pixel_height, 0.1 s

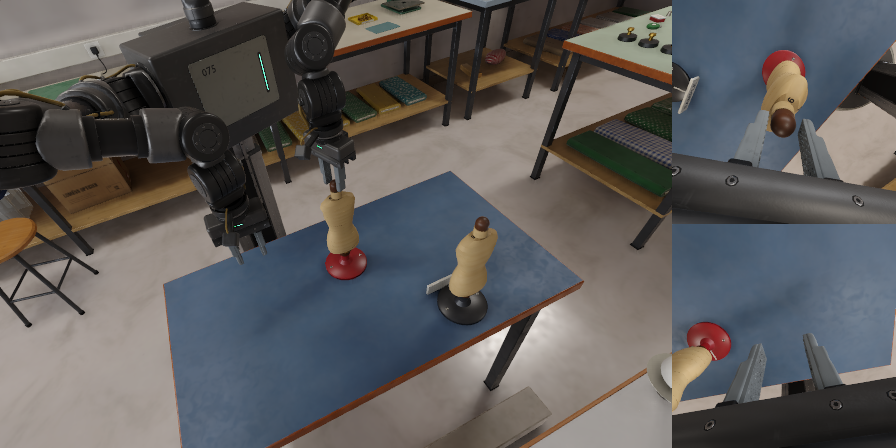R -243 557 488, 0 100 0, -91 0 -42, 41. L -61 508 644, 0 100 0, -70 0 71, 33. Base. Camera 809, -8 71 70, 99 11 0

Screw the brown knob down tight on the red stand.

R250252252 L333181301500440500500 B500500500
